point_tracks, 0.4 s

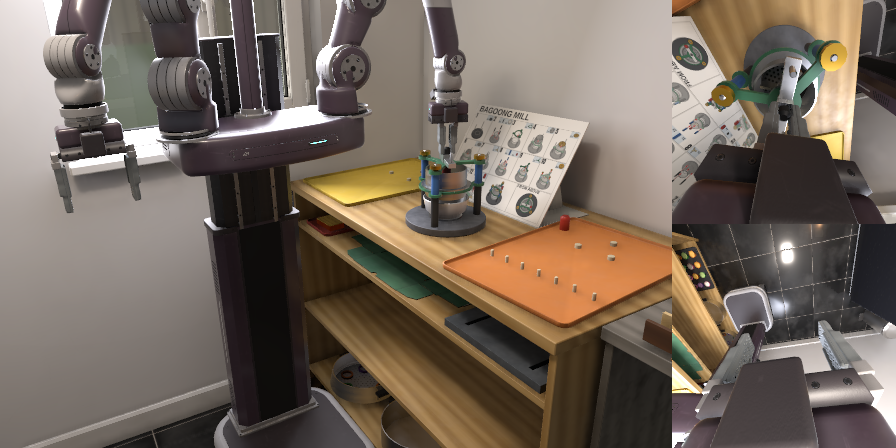R -385 -43 917, 5 93 36, -88 21 -42, 94. L 295 -200 1474, 4 93 36, -100 5 -1, 17. Base. Camera 572, -5 -93 -36
0: (86.7, 124.5, 0.874)
1: (137.5, 190.3, 0.942)
2: (64.4, 203.5, 0.893)
10: (447.1, 102.2, 1.431)
11: (438.9, 148.1, 1.474)
12: (452.8, 147.4, 1.475)
base: (0.000, 0.000, 0.000)

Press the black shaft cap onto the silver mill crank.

0: (86.1, 124.8, 0.874)
1: (137.1, 190.5, 0.941)
2: (64.1, 203.8, 0.893)
10: (447.0, 101.3, 1.430)
11: (436.5, 147.4, 1.474)
12: (455.0, 146.5, 1.474)
